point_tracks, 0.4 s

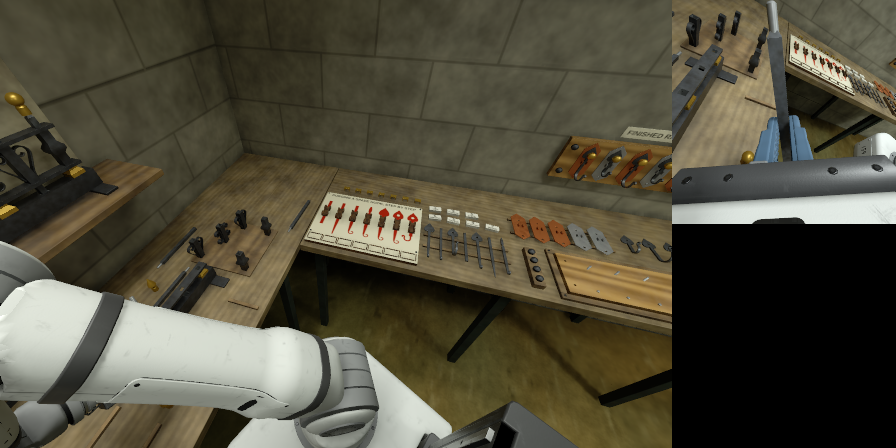R -371 249 550, 41 -27 87, 83 -28 -48, 12. Base. Camera 774, 0 -72 -70
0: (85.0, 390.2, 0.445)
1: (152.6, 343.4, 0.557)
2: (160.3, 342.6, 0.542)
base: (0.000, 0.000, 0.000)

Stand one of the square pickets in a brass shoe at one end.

0: (79.8, 392.5, 0.445)
1: (149.3, 343.8, 0.553)
2: (154.2, 343.5, 0.544)
base: (-0.002, 0.000, 0.000)
